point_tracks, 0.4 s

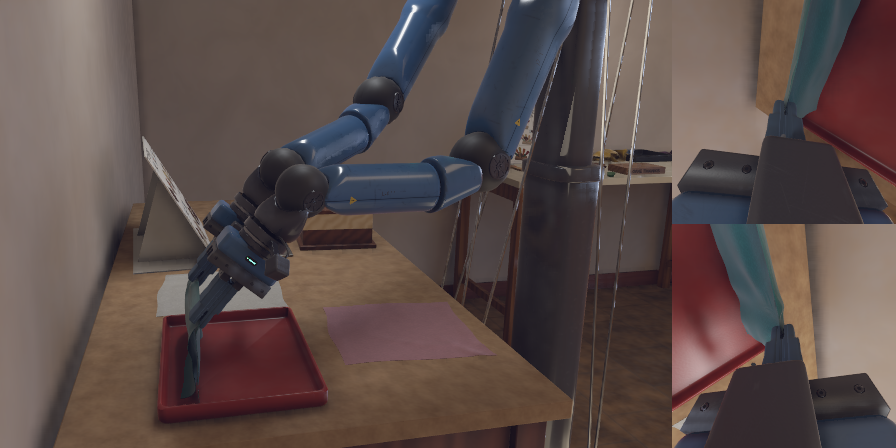R -229 85 1064, -63 77 4, -74 -59 -32, 2. L -189 127 894, -64 77 4, 74 59 32, 2. Base. Camera 460, 1 -97 -24
0: (242.5, 218.3, 1.059)
1: (202.3, 277.9, 1.067)
2: (191.5, 270.3, 1.060)
10: (254.2, 247.8, 0.889)
11: (206.0, 318.2, 0.897)
12: (193.3, 309.5, 0.890)
base: (0.000, 0.000, 0.000)

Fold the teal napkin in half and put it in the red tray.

0: (251.8, 223.5, 1.065)
1: (211.3, 282.4, 1.073)
2: (201.6, 275.6, 1.066)
10: (265.6, 253.8, 0.895)
11: (218.2, 324.0, 0.904)
12: (204.5, 314.7, 0.896)
